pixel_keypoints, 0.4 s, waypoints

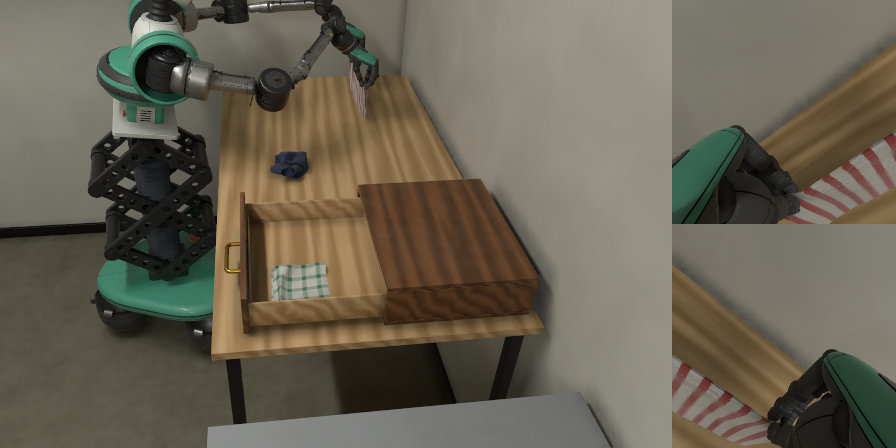R 98 -468 2032, 3 81 59, 99 -11 11, 0, tips 14 35 125, 21 49 125, 4 51 126, -12 47 122, -28 49 109. L 66 -592 2201, 1 80 60, -99 10 -11, 0, tips 14 -39 126, 19 -52 126, 5 -49 126, -13 -47 122, -28 -49 109. Base. Camera 967, 2 -81 -59

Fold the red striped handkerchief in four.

R524249459526303462532301460t503526490i498485494m500494497r500501500l500501500 L513214463517264466522262465t503472488i500516494m500508496r500500500l500499500 B500500500
